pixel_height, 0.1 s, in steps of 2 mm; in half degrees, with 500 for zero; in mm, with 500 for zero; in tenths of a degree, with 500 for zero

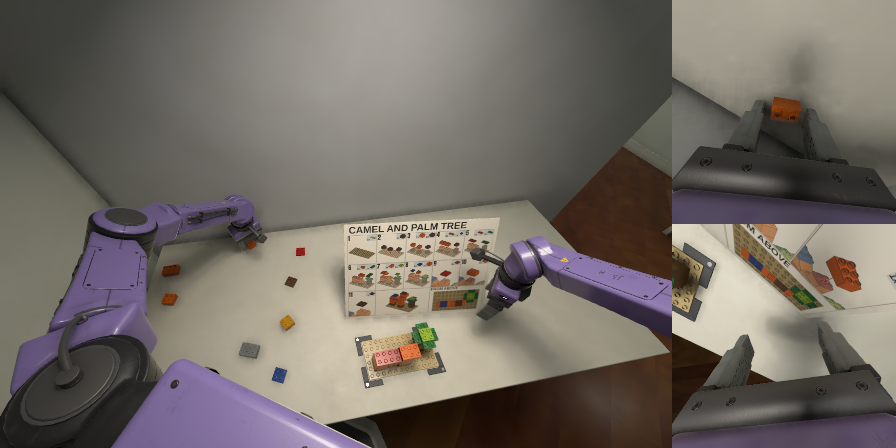R 408 656 291, 0 100 0, 58 0 82, 80. L -315 756 561, -11 98 13, -76 0 -66, 49. Base. Camera 1537, 0 76 65, 100 0 0

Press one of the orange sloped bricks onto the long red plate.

R487300441 L249241391500500500460 B500500500
